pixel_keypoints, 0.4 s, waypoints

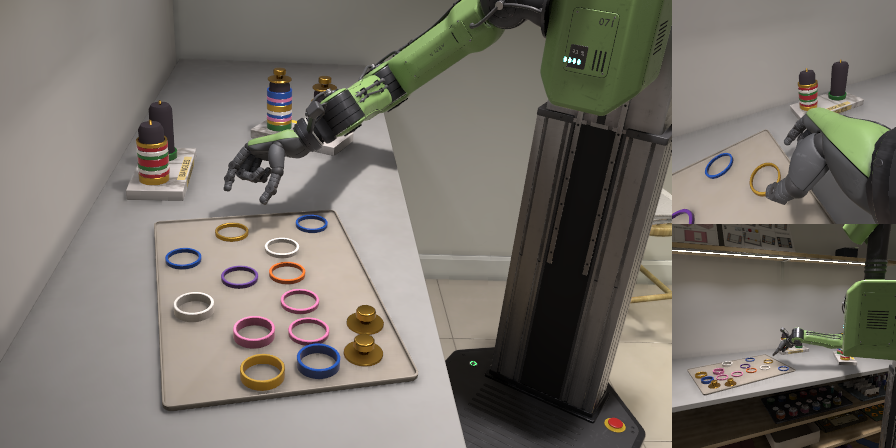R -162 -60 1329, -40 90 -16, -84 -29 45, 44, tips 15 6 124, 15 87 125, 6 43 74, -10 40 66. Base. Camera 1450, 5 -88 -47

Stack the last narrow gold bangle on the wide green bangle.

R439369500428464498397450499t500500500i500500500m500500500r500500500 B500500500
